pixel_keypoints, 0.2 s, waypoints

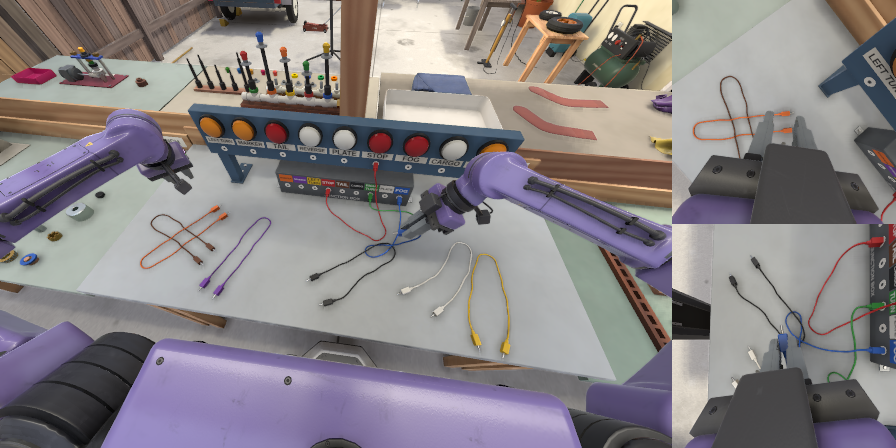R 178 15 550, -50 49 71, -3 -83 56, 12. L -424 -132 611, -27 13 95, 84 -45 30, 30. Base. Head 7 56. Camera 625, 0 -56 -83

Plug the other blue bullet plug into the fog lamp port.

R616454507573491535575481521 L323399499354421499335432499 B500500500
